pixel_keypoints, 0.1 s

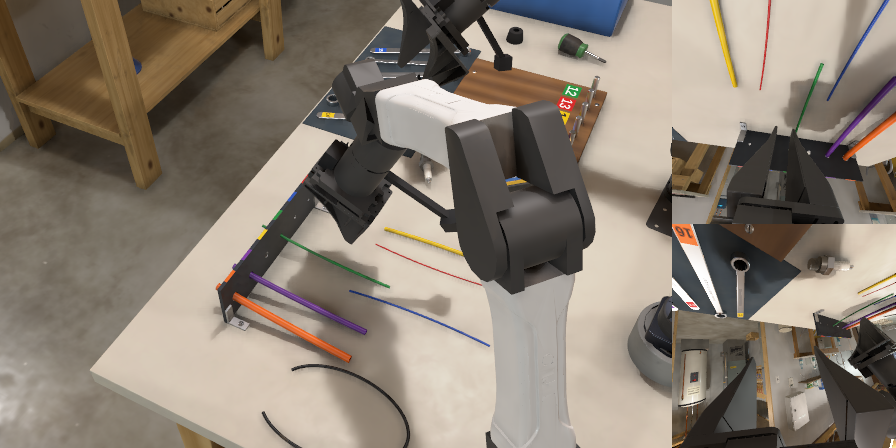R 121 -227 1103, -75 60 28, 34 70 -63, 75. L 26 12 980, -38 48 79, -46 64 -61, 18. Camera 780, -2 -68 -73

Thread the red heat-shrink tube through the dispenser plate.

R640198500565252500590305500 L581437504538522506550495505
